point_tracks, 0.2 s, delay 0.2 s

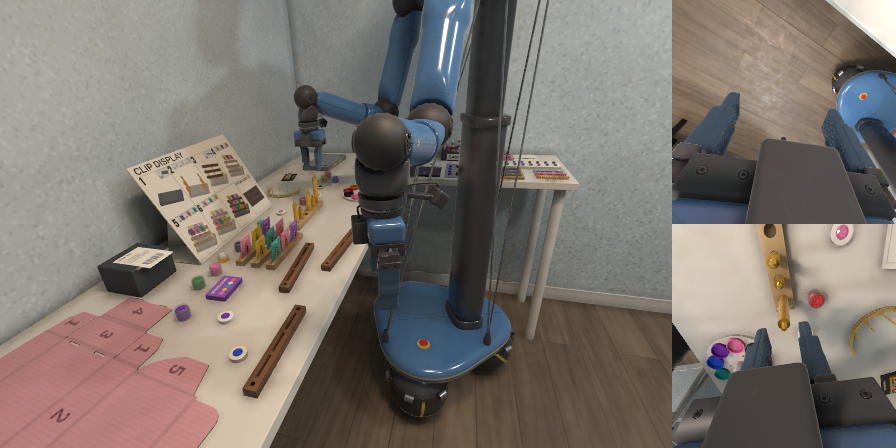R -79 -196 1190, 7 90 43, -94 -8 32, 33. L 77 92 560, 7 90 43, -3 -43 90, 94. Base. Camera 473, -7 -90 -43
0: (308.3, 130.0, 1.139)
1: (319.1, 165.8, 1.181)
2: (304.8, 165.4, 1.198)
10: (381.5, 211.8, 0.509)
11: (377.7, 261.4, 0.611)
12: (388.4, 302.4, 0.508)
base: (0.000, 0.000, 0.000)

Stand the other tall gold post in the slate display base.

0: (309.1, 138.6, 1.151)
1: (319.2, 173.7, 1.194)
2: (306.1, 173.3, 1.210)
10: (381.5, 211.9, 0.508)
11: (377.7, 261.5, 0.611)
12: (388.4, 302.5, 0.508)
